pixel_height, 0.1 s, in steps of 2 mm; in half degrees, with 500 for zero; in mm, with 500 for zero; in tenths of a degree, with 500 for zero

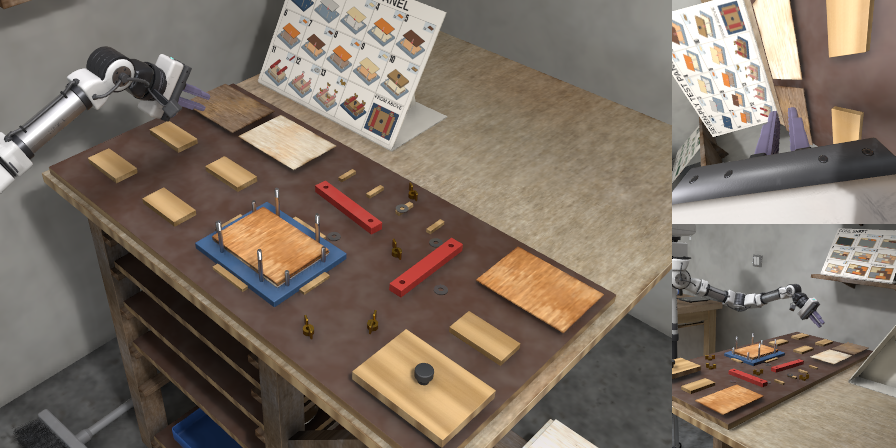R -265 824 1394, 56 61 56, -43 79 -43, 13. Base. Camera 1837, 0 63 77, 100 0 0

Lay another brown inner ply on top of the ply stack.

R196088504499499501500 B500500500
